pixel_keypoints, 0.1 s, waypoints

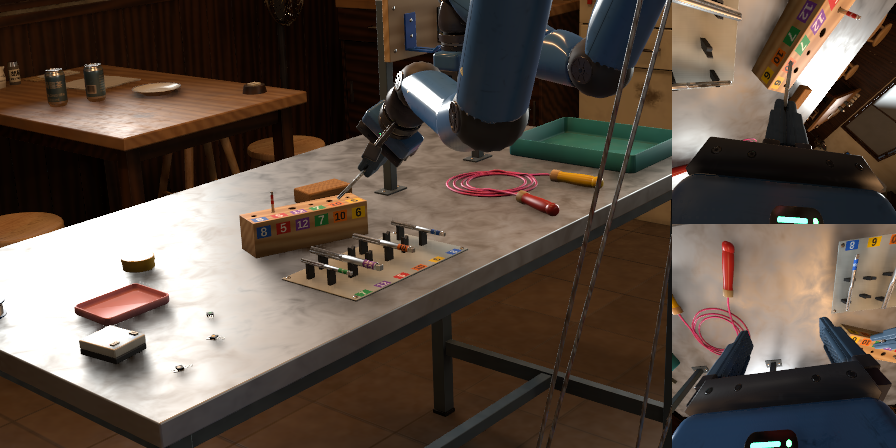R 220 -185 1968, 6 95 31, -63 27 -73, 94. L 57 -99 1901, -33 51 80, -69 -70 16, 4. Camera 628, -6 -95 -31

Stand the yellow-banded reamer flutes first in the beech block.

R622240500 L532326517508385516518386521
